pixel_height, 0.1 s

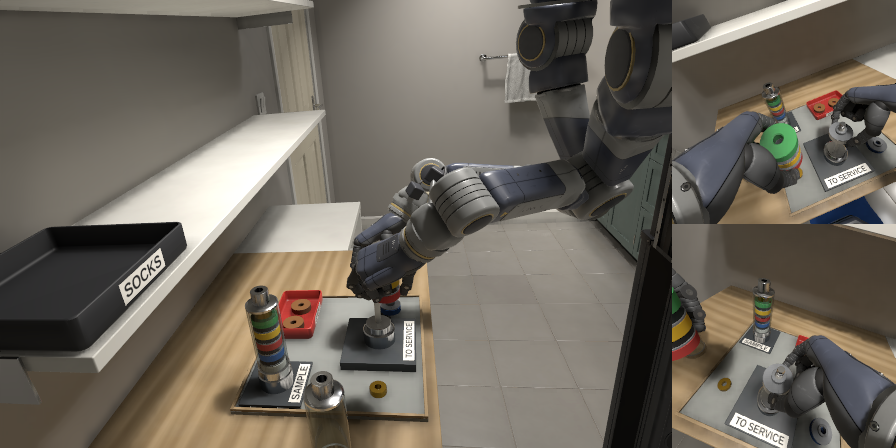R 29 464 770, -6 91 -42, -99 0 14, 27, tips 16 17 124, 14 73 125, 6 45 63, -10 44 56, -22 42 51. L 40 400 632, 5 93 37, 99 0 -14, 41, tips 16 -18 124, 24 -73 125, 7 -74 125, -10 -43 56, -22 -42 51. Base. Camera 632, -4 40 92, 99 10 0

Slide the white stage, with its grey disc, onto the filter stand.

R374293135500500500485t501519497i503481496m500500499r500500499l500500500 L384288232500500500485t502475494i499509498m499514495r500500500l501501501 B500500500
